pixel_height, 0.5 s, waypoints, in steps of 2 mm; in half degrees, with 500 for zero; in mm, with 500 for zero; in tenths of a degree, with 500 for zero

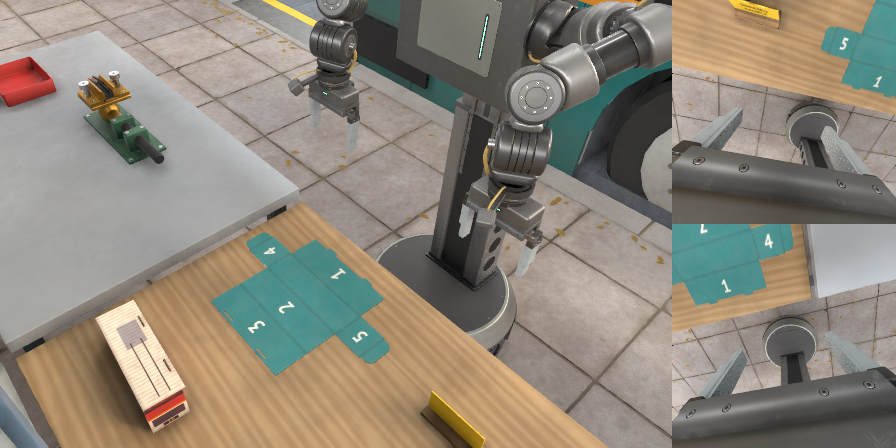R -3 690 1020, 0 100 0, -65 0 76, 110. L 270 680 659, 0 100 0, -65 0 76, 110. Base. Camera 1741, 0 69 73, 100 0 0

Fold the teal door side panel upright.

B567509657
